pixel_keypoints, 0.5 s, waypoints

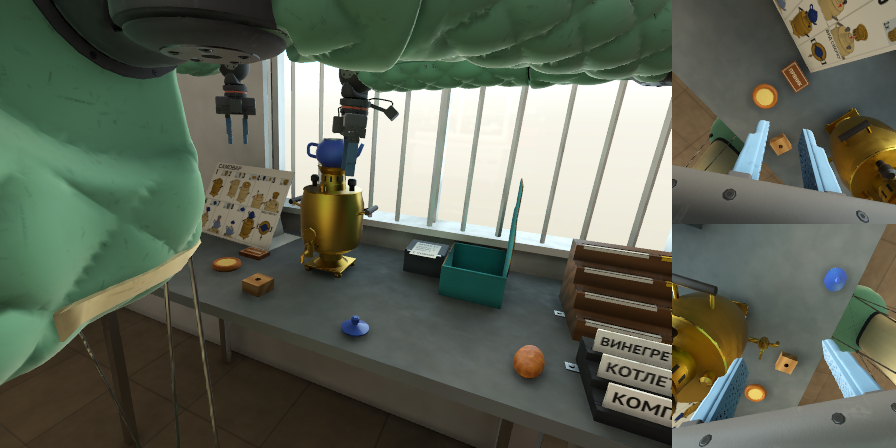R 28 -132 793, -11 95 29, 8 30 -95, 78. L -297 -254 1018, -3 96 28, 97 -4 23, 32. Base. Camera 437, 3 -96 -28

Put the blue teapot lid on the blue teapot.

R531456422509526410531549413 L400311499 B500500500
